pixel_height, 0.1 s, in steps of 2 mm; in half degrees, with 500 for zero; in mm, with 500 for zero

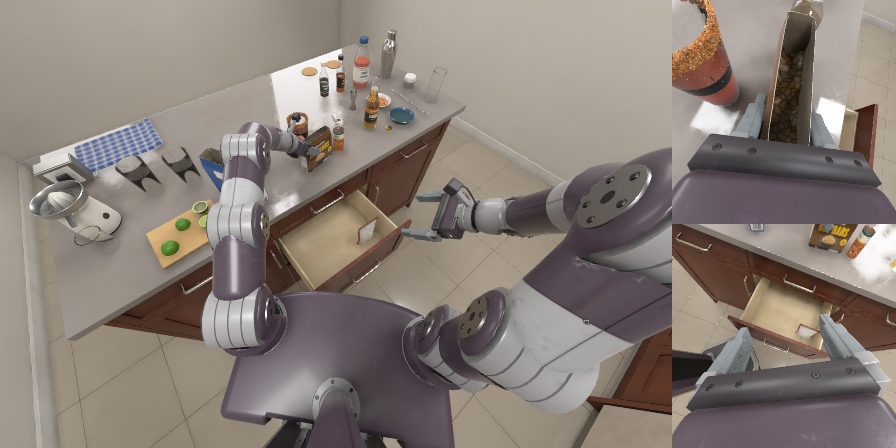R 204 496 327, -58 67 46, 41 -25 88, 94. L -97 634 737, 49 67 55, 75 0 -66, 49. Camera 1647, 0 86 52, 100 0 0

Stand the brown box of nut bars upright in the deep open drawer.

R414214576500500500500 L311148506500500500487
